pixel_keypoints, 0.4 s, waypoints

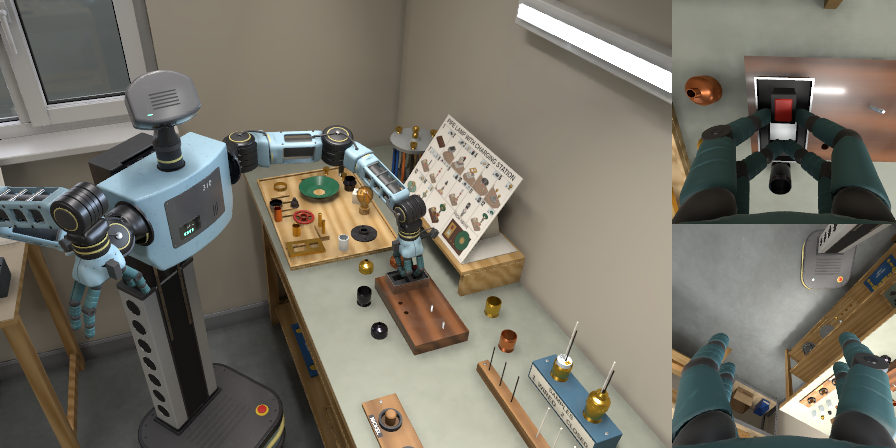R -419 151 1057, 0 80 60, 52 -51 69, 112, tips 19 -66 131, 19 66 131, -19 66 131, -19 -66 131. L 210 135 1644, 6 78 62, 35 56 -75, 19, tips 19 17 131, 19 -19 131, -19 -6 128, -19 6 128. Base. Camera 1175, 0 -80 -59

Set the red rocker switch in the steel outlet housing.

R260545500 L571521501575577498567560504t500507500i500494500m500485503r500515503 B500500500
